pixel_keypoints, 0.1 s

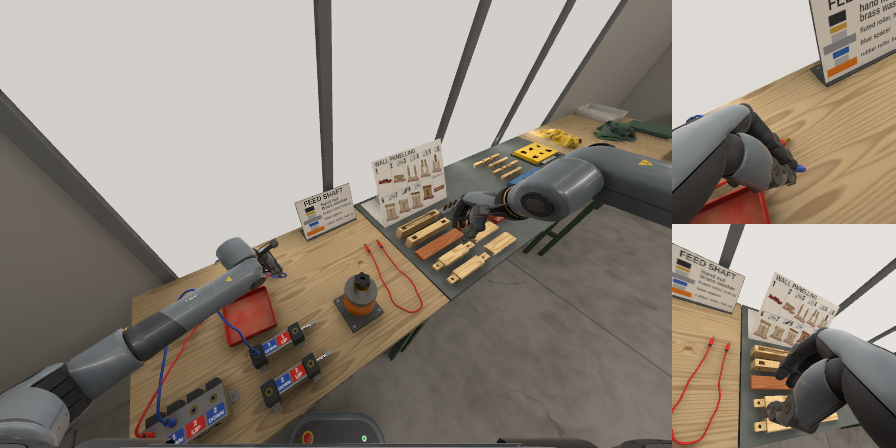R 308 13 544, 0 70 71, 0 -71 70, 27, tips 17 25 124, 25 68 124, 6 69 125, -15 69 121. L -196 157 756, 44 69 58, 43 41 -81, 0, tips 14 -37 125, 24 -47 124, 6 -45 63, -14 -43 56. Base. Camera 749, 0 -70 -71

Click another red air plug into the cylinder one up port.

R648447500t500500499i500500500m500500500r500500500 L427534496451570491449563502t504479493i500512494m500500500r500501501
